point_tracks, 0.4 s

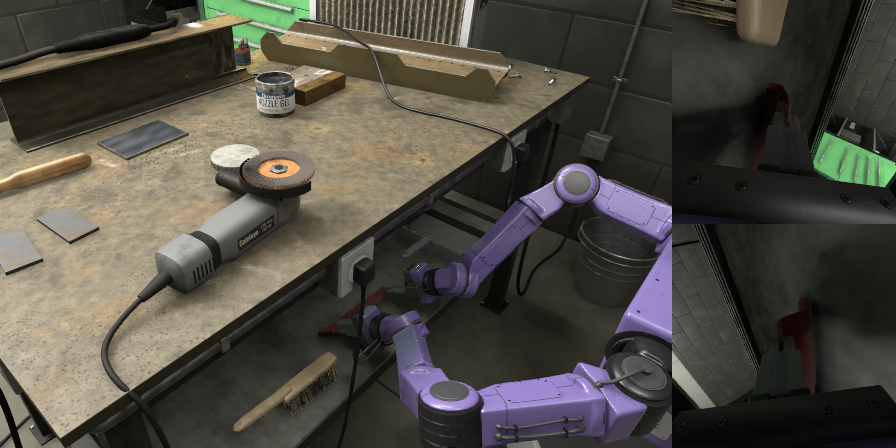R 144 166 1378, -73 15 67, 38 90 21, 3. L 18 248 1262, -64 10 76, -39 -90 -21, 3. Camera 1350, 1 -82 -58
0: (427.8, 281.9, 1.298)
1: (387.9, 281.8, 1.376)
2: (391.0, 289.2, 1.380)
10: (377.1, 328.0, 1.170)
11: (340.7, 321.4, 1.260)
12: (344.4, 329.4, 1.265)

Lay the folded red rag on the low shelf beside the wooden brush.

0: (440.6, 297.7, 1.291)
1: (402.2, 302.0, 1.373)
2: (405.6, 308.6, 1.375)
10: (391.5, 345.9, 1.164)
11: (356.2, 344.0, 1.257)
12: (360.0, 351.0, 1.259)
